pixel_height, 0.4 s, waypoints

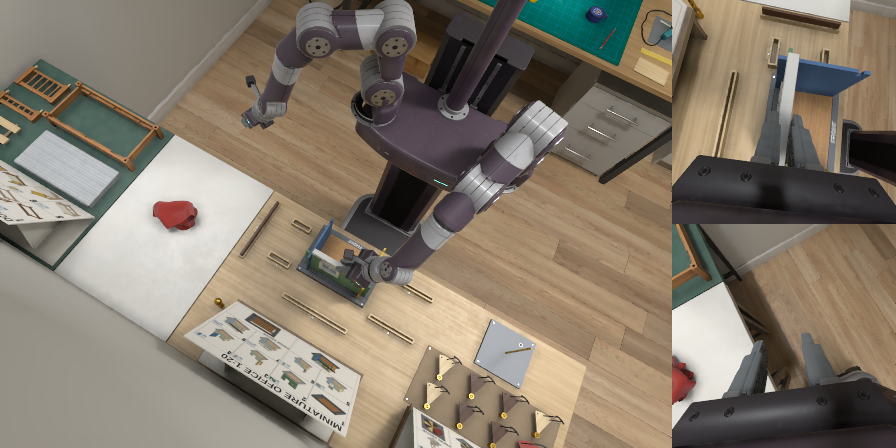R -166 1115 800, -36 85 39, 74 1 67, 43. L 126 1148 330, -49 83 28, 51 1 86, 15. Base. Camera 1329, 8 92 37, 100 -9 0

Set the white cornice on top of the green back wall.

R251117214500500500501 L342267179501499499485 B500500500
